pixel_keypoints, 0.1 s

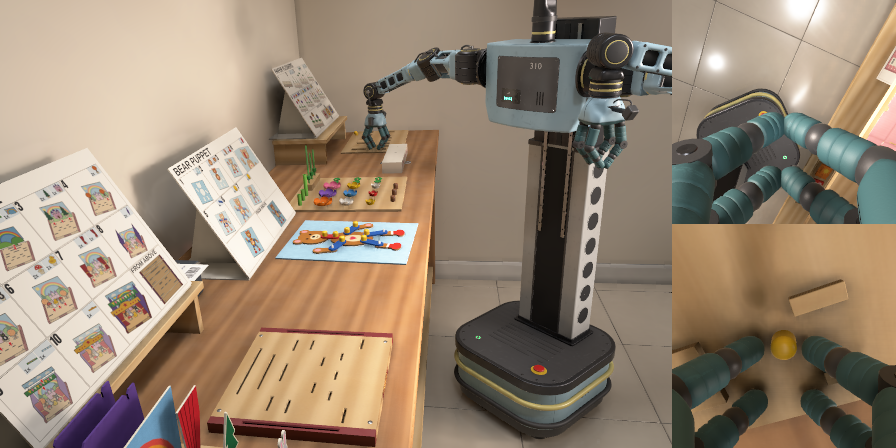R 165 -322 2269, 6 94 35, 88 12 -47, 21, tips 19 -19 131, 19 18 131, -19 18 131, -19 -18 131. L 550 -134 1161, 7 93 37, -98 14 -16, 0, tips 19 7 130, 19 -6 131, -19 -8 131, -19 5 130. Base. Camera 1343, -7 -93 -37

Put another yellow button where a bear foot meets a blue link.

R538338500537381498541382502t500504500i500496500m500495500r500505500 L765318500754404500763403500t500498499i500503498m500503499r500496498 B500500500
